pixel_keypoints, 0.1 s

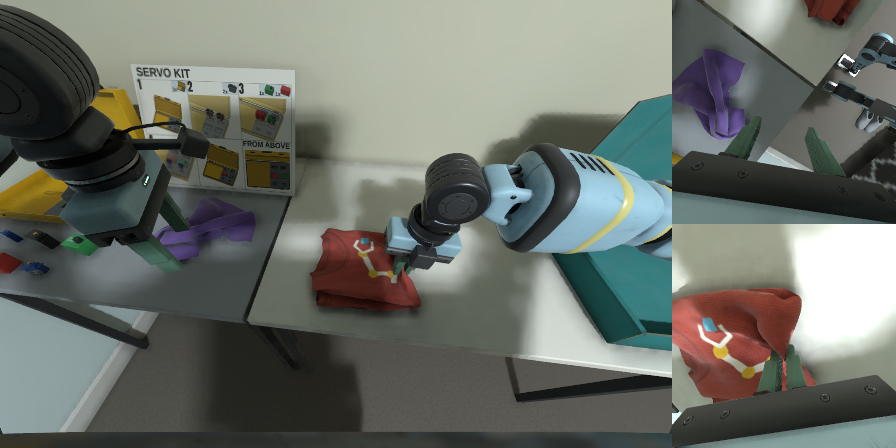R 131 90 448, -11 65 75, 99 16 0, 7. L -230 27 320, -1 65 76, 26 74 -63, 62. Base. Head 0 49. Camera 422, 0 -66 -75

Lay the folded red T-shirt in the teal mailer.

R594501465559557472571561474 B500500500
